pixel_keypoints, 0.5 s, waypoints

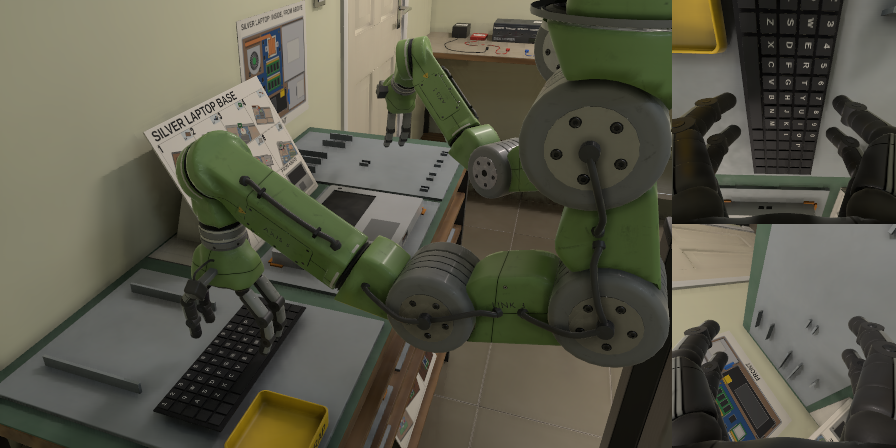R 133 -265 1401, -11 29 95, 12 95 -27, 124, tips 18 -70 147, 18 70 147, -18 70 147, -18 -70 147. L -144 152 818, 2 88 48, -94 -15 31, 92, tips 19 54 147, 18 -54 147, -18 -54 147, -18 54 147. Base. Camera 1392, -1 -88 -47

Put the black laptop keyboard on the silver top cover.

R563301500549301499557376501t500501500m500500500r500500500 L394576519367665518438692517i500500500m500500500r500500500 B500500500
